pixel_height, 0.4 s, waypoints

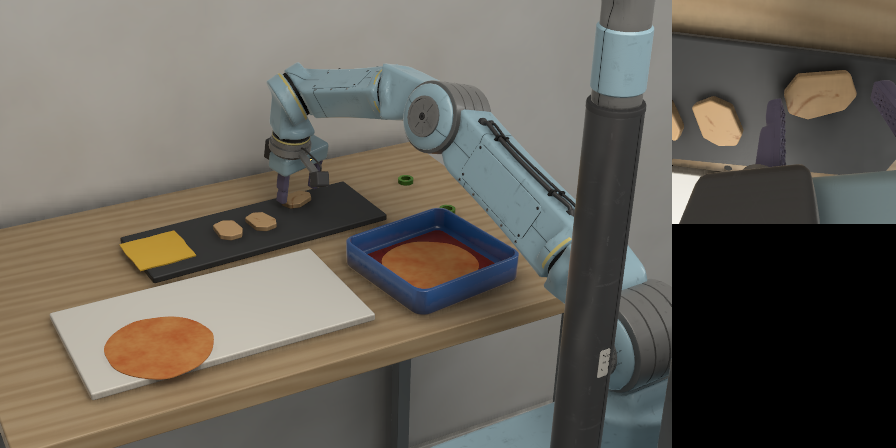R -93 851 1701, -13 99 11, 67 0 74, 66. Camera 888, 0 47 88, 100 1 0

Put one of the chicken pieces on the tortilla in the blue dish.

R284199027500500500486
